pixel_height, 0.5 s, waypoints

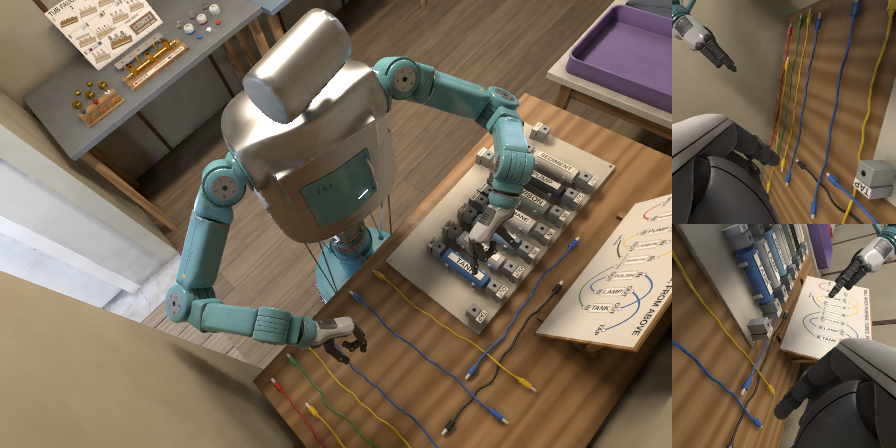R -143 913 154, 28 83 -48, 86 1 51, 17, tips 15 24 124, 15 69 125, 6 43 74. L 201 915 364, 29 83 -47, 85 0 52, 72, tips 15 12 123, 15 -106 124, 6 -43 74. Base. Camera 1147, -18 87 47, 98 20 0

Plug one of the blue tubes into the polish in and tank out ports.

R354353216500500500500t500500500i500500500m500500500 L492259215500500500499t500500500i500500500m500500500
